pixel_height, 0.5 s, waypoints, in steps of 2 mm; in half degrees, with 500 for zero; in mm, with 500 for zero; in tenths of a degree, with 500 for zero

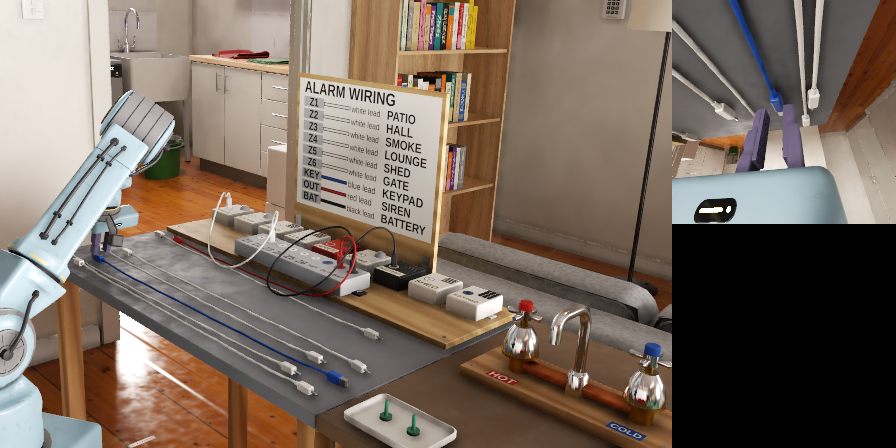R -489 529 1570, -24 94 25, -70 1 -72, 17. Base. Camera 1344, 1 28 96, 100 -4 0

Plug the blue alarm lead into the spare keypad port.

R097257395500500500500 B500500500
